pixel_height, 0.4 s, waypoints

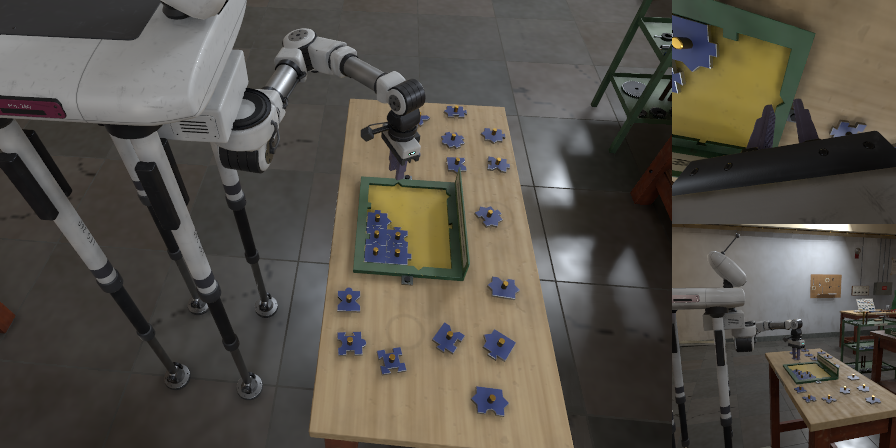R 151 858 858, 0 100 -1, -38 0 92, 26. Base. Camera 916, 0 78 62, 100 0 0

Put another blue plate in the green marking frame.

R412137054501500500500 B500500500
